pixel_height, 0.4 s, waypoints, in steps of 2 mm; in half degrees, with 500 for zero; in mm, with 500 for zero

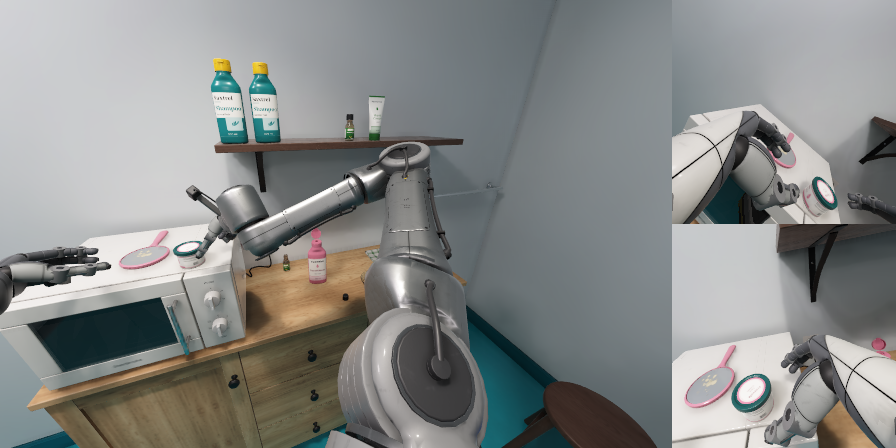R -331 286 524, -69 72 2, 2 0 100, 85, tips 10 0 134, 26 101 135, 7 102 135, -11 43 71. L -483 252 382, 48 31 82, 87 0 -50, 48, tips 13 -19 134, 26 -83 136, 6 -83 135, -11 -44 72. Camera 1426, 0 41 91, 100 0 0

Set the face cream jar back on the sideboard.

R191254549500500500500t500500500i500500500m500500500r500500500 L093260587500500500500t500500500i500500500m500500500r500500500
